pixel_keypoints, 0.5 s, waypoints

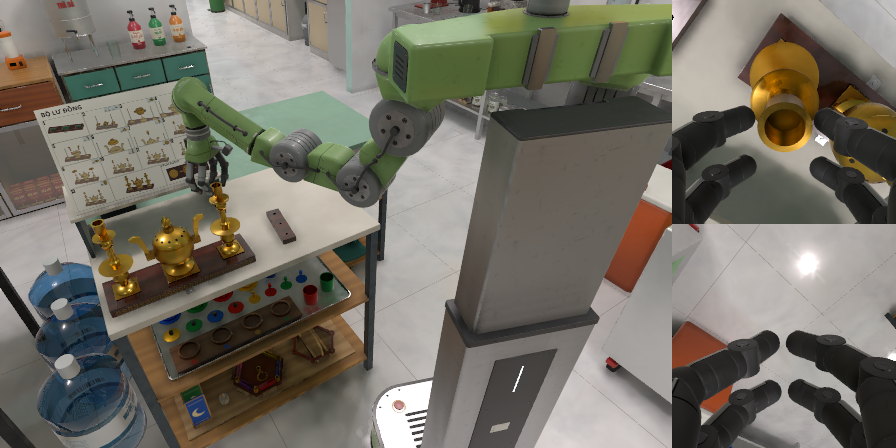R 730 -194 1363, 8 62 78, -97 -12 20, 3, tips 19 -10 146, 18 10 146, -18 10 147, -18 -10 147. L -340 -104 1216, 3 79 61, -39 57 -72, 37, tips 18 26 146, 18 -26 147, -18 -27 147, -18 26 146. Base. Camera 901, -3 -79 -61

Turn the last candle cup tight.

R751358500743404499730403501t500500500i500500500m500500500r500500500 L366388486380452492370442482t500500500i500501500m500500500r500500500 B500500500
